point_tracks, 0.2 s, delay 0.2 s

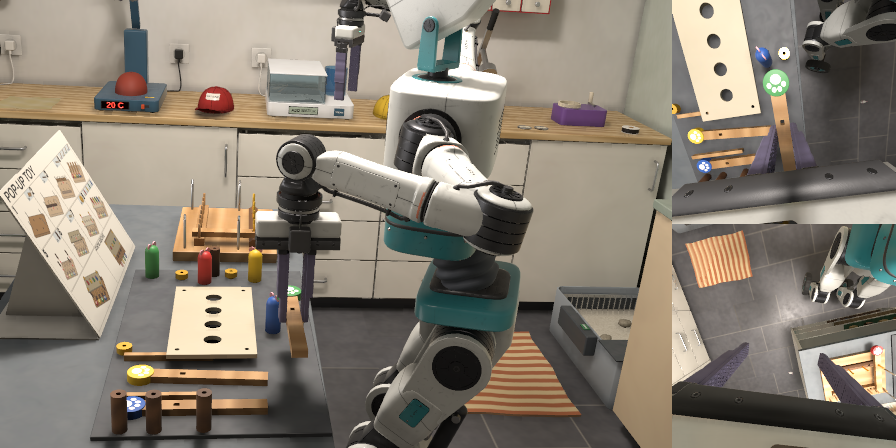R 26 -343 2033, -7 94 35, -26 32 -91, 128. L -68 143 1268, -7 94 34, 99 2 15, 23. Base. Camera 693, 7 -94 -35
0: (348.6, 42.4, 1.992)
1: (352.1, 85.1, 2.101)
2: (337.8, 94.6, 1.966)
10: (296.1, 242.5, 1.227)
11: (305.9, 311.9, 1.271)
12: (279.1, 311.9, 1.265)
base: (0.000, 0.000, 0.000)

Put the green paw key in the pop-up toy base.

0: (348.6, 42.4, 1.992)
1: (352.1, 85.2, 2.101)
2: (337.8, 94.7, 1.966)
10: (296.1, 242.5, 1.227)
11: (298.7, 311.9, 1.270)
12: (286.2, 312.0, 1.267)
base: (0.000, 0.000, -0.051)
